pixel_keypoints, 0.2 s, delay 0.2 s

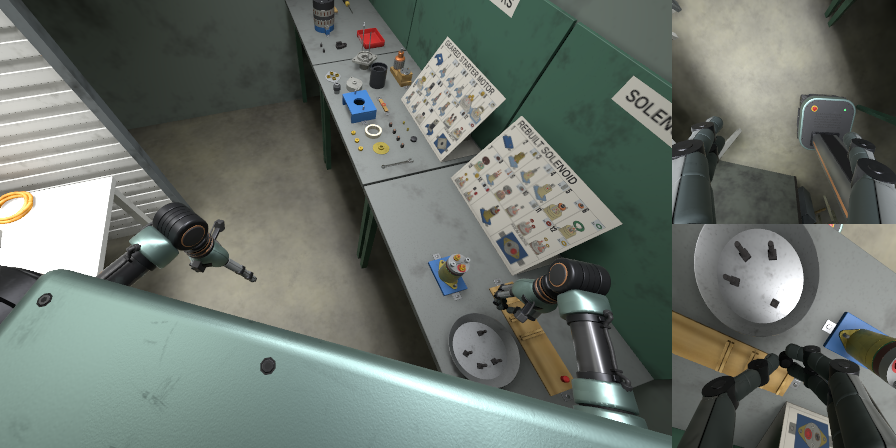R 453 218 733, -3 48 87, -72 -61 31, 6, tips 0 -13 145, 12 10 146, -12 10 147. L -288 122 717, 0 50 87, 97 21 -12, 126, tips 0 75 145, 12 -74 147, -12 -74 147. Base. Camera 1660, 0 -50 -86

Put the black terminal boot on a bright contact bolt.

R671543514648572514642567509t500505498i500497499m500496498 L370540501 B500500500
